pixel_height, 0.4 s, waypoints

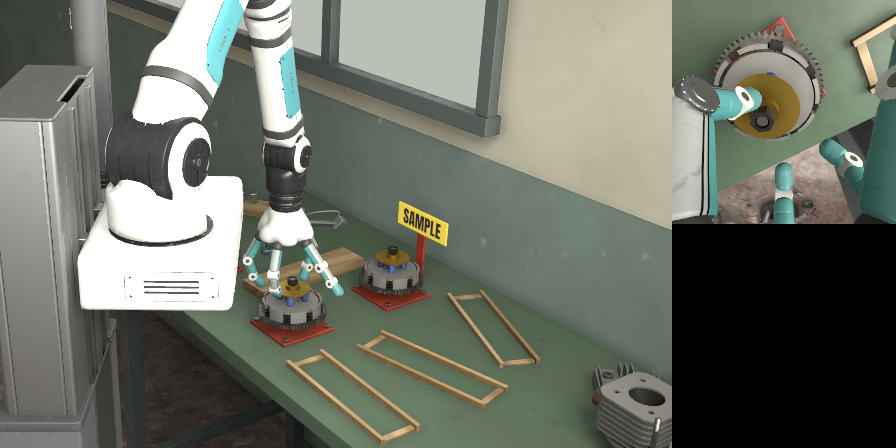R -68 795 1586, 0 100 0, -77 0 -64, 70, tips 0 -44 145, 113 -36 129, 25 34 144, -25 34 144, -109 -35 133. Base. Camera 904, 1 39 92, 100 -4 0

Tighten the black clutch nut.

R286278108499500500468t500517487i500500500m489486488r511486488l496499496 B501500500
